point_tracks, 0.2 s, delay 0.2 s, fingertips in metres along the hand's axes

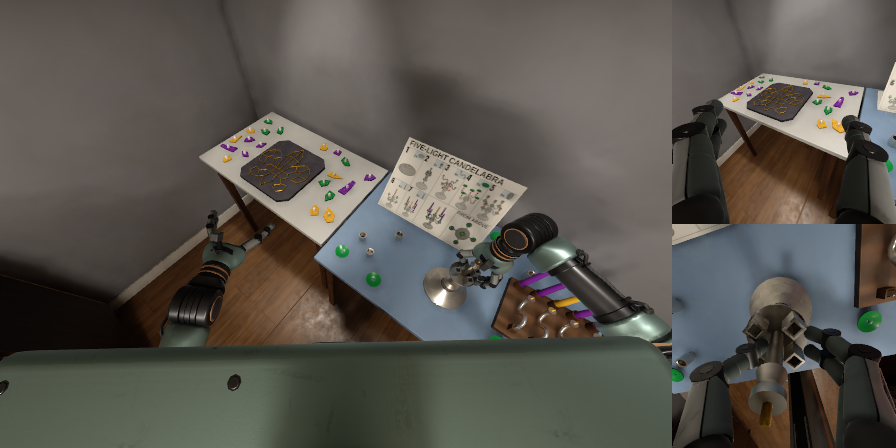R 398 143 662, 0 53 85, 66 63 -40, 39, tips 0 -26 144, 12 30 146, -12 30 146. L -252 -3 601, 6 -68 73, 98 18 9, 126, tips 0 75 145, 12 -74 147, -12 -74 147. Base. Camera 1567, 0 -54 -84
0: (493.9, 254.7, 0.560)
1: (460.8, 264.4, 0.674)
2: (478.7, 278.7, 0.650)
3 thumb: (0.000, -0.026, 0.144)
4 index: (0.012, 0.030, 0.146)
5 middle: (-0.012, 0.030, 0.146)
10: (221.8, 257.5, 0.513)
11: (268.3, 226.8, 0.607)
12: (213.0, 217.1, 0.595)
13 thumb: (0.000, 0.075, 0.145)
14 index: (0.012, -0.074, 0.147)
15 middle: (-0.012, -0.074, 0.147)
base: (0.000, 0.000, 0.000)

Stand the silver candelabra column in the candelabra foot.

0: (493.5, 254.2, 0.561)
1: (458.1, 262.1, 0.677)
2: (480.9, 280.2, 0.648)
3 thumb: (0.000, -0.038, 0.146)
4 index: (0.012, 0.033, 0.146)
5 middle: (-0.012, 0.033, 0.147)
10: (221.8, 257.2, 0.514)
11: (268.3, 226.6, 0.608)
12: (213.0, 216.9, 0.596)
